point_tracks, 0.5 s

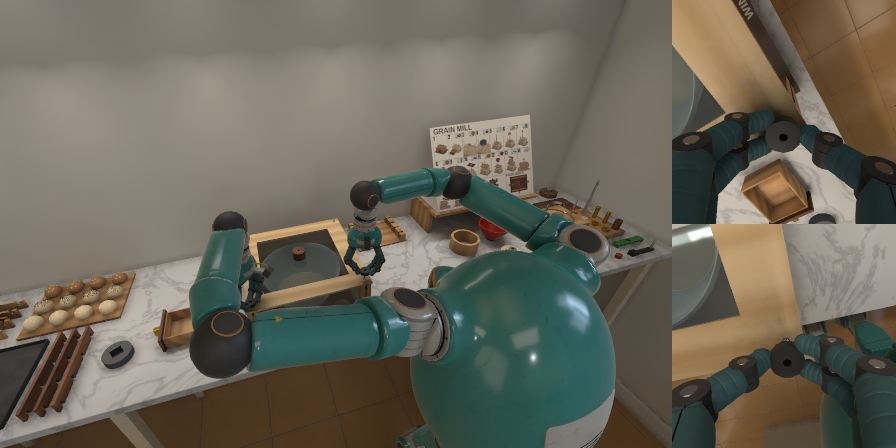R 79 127 886, 4 83 55, 99 -10 7, 17, tips 0 -17 145, 12 16 146, -12 19 147. L -225 203 826, 4 84 55, -30 53 -79, 18, tips 0 20 145, 12 -15 146, -12 -16 146. Base. Camera 1687, -4 -83 -56
0: (363.5, 233.3, 0.820)
1: (356.6, 268.8, 0.885)
2: (369.7, 267.4, 0.887)
3: (0.000, -0.017, 0.145)
4: (0.012, 0.016, 0.146)
5: (-0.012, 0.019, 0.147)
10: (239.9, 265.4, 0.761)
11: (245.4, 305.7, 0.811)
12: (252.9, 295.0, 0.841)
13: (0.000, 0.020, 0.145)
14: (0.012, -0.015, 0.146)
15: (-0.012, -0.016, 0.146)
base: (0.000, 0.000, 0.000)

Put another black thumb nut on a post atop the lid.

0: (363.3, 235.3, 0.824)
1: (359.1, 270.2, 0.890)
2: (366.9, 269.3, 0.891)
3: (0.000, -0.005, 0.140)
4: (0.012, 0.007, 0.143)
5: (-0.012, 0.008, 0.143)
10: (239.8, 265.6, 0.761)
11: (246.8, 303.7, 0.817)
12: (251.5, 297.2, 0.836)
13: (0.000, 0.008, 0.141)
14: (0.012, -0.007, 0.143)
15: (-0.012, -0.006, 0.142)
